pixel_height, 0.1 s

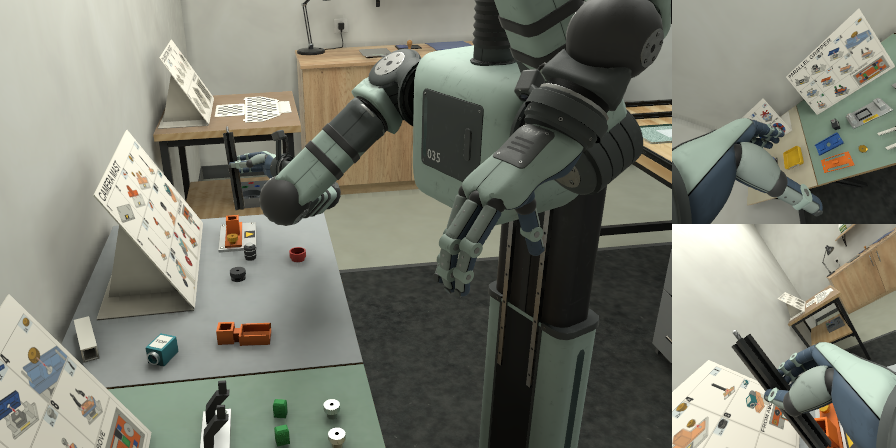R -250 510 1456, -100 9 1, 2 11 99, 14, tips 13 24 104, 17 51 105, 3 50 105, -10 50 101. L 125 268 502, 0 100 0, 87 0 49, 81, tips 13 10 103, 18 -89 104, 3 -89 105, -11 -90 102. Base. Camera 710, -1 42 91, 100 3 0

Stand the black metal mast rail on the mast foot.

R229162195511487509486t505534484i499480492m500491495r500498499 L491258442500500500500 B500500500
